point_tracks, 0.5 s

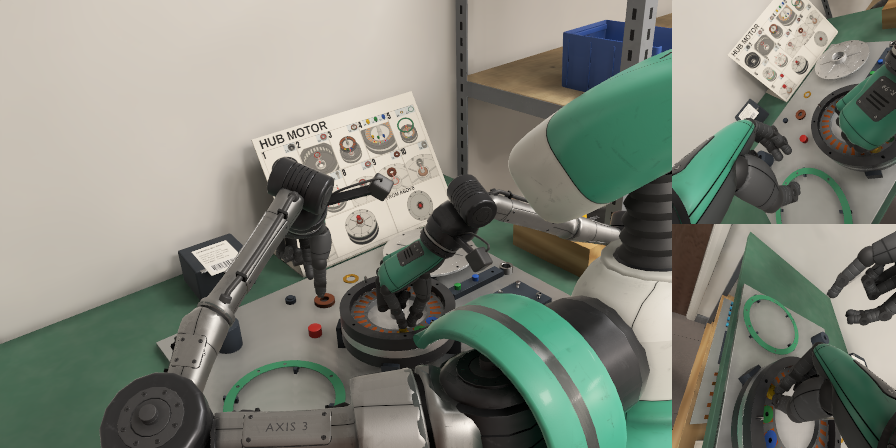R 107 150 1054, 8 82 57, -99 14 -6, 0, tips 15 38 125, 17 50 125, 7 43 74, -10 40 66, -21 39 60. L -26 80 991, 9 89 45, 17 43 -89, 36, tips 15 -21 124, 24 -73 125, 6 -72 125, -10 -40 66, -21 -39 60. Base. Camera 742, -9 -88 -46
0: (401.8, 258.4, 0.986)
1: (410.2, 318.4, 1.054)
2: (397.5, 320.4, 1.053)
3: (0.015, 0.038, 0.125)
4: (0.017, 0.050, 0.125)
5: (0.007, 0.043, 0.074)
6: (-0.010, 0.040, 0.066)
7: (-0.021, 0.039, 0.060)
10: (307.8, 203.6, 0.937)
11: (319.8, 287.4, 0.966)
12: (314.4, 268.0, 1.016)
13: (0.015, -0.021, 0.124)
14: (0.024, -0.073, 0.125)
15: (0.006, -0.072, 0.125)
16: (-0.010, -0.040, 0.066)
17: (-0.021, -0.039, 0.060)
base: (0.000, 0.000, 0.000)

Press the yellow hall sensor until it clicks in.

0: (402.2, 265.4, 0.994)
1: (410.5, 324.5, 1.062)
2: (398.0, 326.5, 1.061)
3: (0.015, 0.044, 0.123)
4: (0.017, 0.046, 0.123)
5: (0.007, 0.044, 0.070)
6: (-0.010, 0.040, 0.062)
7: (-0.020, 0.039, 0.056)
10: (307.9, 203.5, 0.937)
11: (319.9, 287.3, 0.966)
12: (314.4, 268.0, 1.016)
15: (0.006, -0.072, 0.126)
